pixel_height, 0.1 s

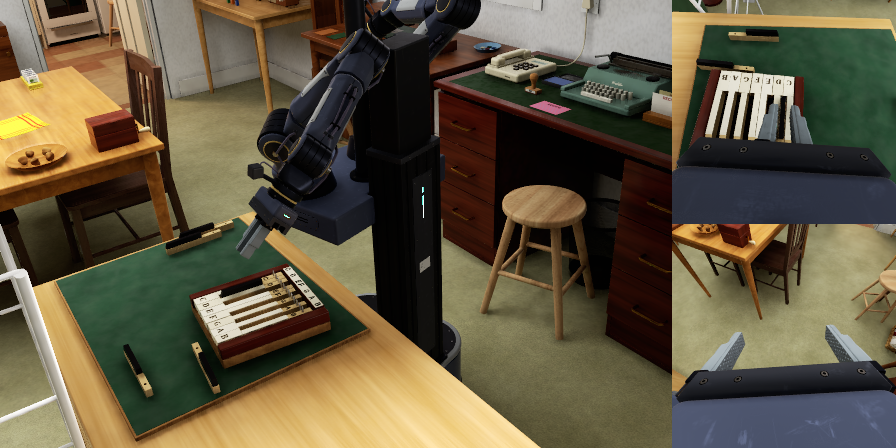R -16 597 2203, -68 59 44, 49 -9 87, 110. L -242 702 1204, -64 70 -32, -44 1 90, 16. Base. Camera 844, -4 48 88, 100 9 0

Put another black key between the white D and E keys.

R346051247500500500500 L244246147500500500500 B500500500
